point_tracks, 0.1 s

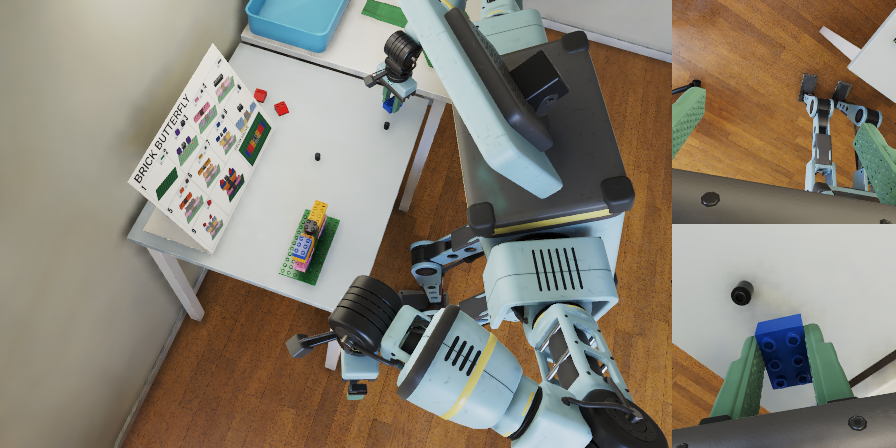R 155 -339 1549, -5 44 89, -64 -70 32, 30. L 26 201 849, -5 45 89, -3 -90 44, 110. Base. Camera 2023, 5 -45 -89
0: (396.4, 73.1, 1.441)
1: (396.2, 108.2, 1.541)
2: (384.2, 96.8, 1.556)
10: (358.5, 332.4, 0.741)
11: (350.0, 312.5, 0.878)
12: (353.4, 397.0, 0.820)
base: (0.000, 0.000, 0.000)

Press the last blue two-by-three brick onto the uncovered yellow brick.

0: (387.9, 81.7, 1.400)
1: (387.1, 115.4, 1.502)
2: (377.2, 107.1, 1.513)
10: (357.6, 332.5, 0.742)
11: (349.4, 312.5, 0.878)
12: (352.7, 397.0, 0.820)
